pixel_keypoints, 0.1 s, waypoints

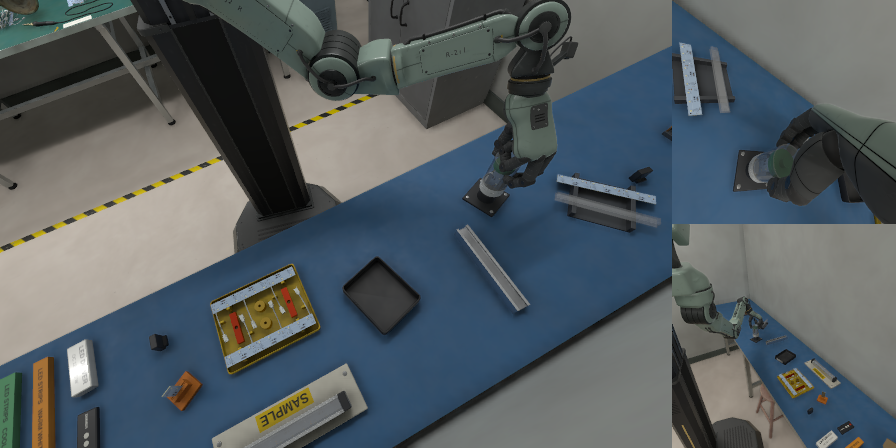R 371 -130 661, -3 35 94, 30 90 -32, 47, tips 19 22 148, 31 88 150, 8 89 150, -14 50 68. Camera 689, -9 -47 -88

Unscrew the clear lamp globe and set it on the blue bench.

R708349506659399490681419507t503526494i498487497m500487496r500502499
